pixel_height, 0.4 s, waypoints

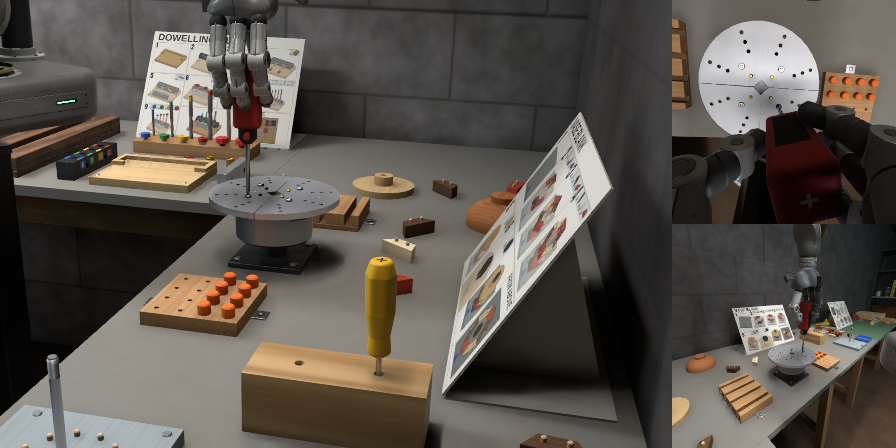R -124 202 1185, 7 99 -11, -19 -10 -98, 38, tips 0 -25 174, 30 20 176, 0 36 179, -30 22 177. Camera 478, 1 33 95, 100 -3 0

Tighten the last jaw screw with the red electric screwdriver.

R248091277501493500485t500508498i500500500m500485497r500498500
